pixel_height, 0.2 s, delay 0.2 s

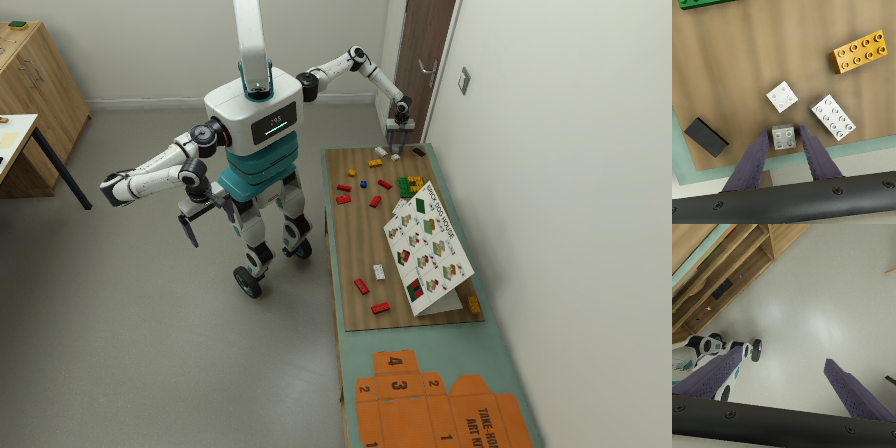R -362 1004 761, 0 100 0, -70 0 -71, 128. L 343 1308 1538, 0 100 0, -100 0 -4, 49. Base. Camera 1336, 2 78 62, 100 -3 0

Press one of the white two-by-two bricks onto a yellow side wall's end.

L395147028500500500451 B500500500
